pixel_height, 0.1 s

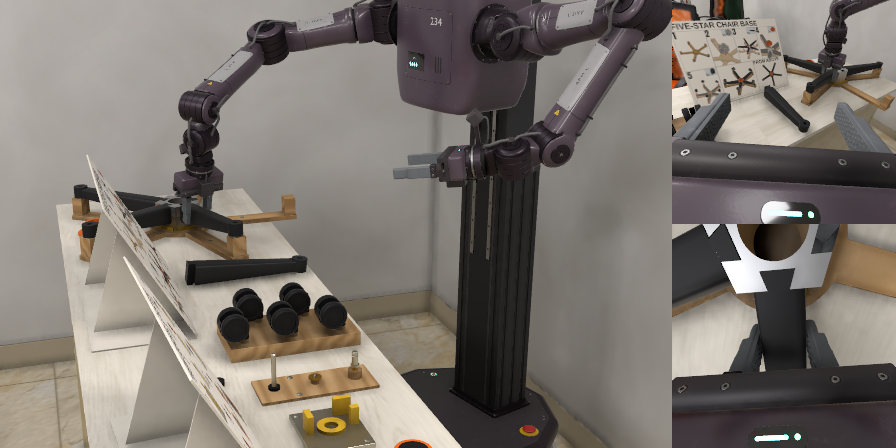R -341 681 2150, -13 97 19, 80 -1 59, 41. L 138 455 1759, -94 15 30, 31 2 95, 110. Base. Camera 735, 0 31 95, 100 0 0

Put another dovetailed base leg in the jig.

R195217050500500500488 B500500500
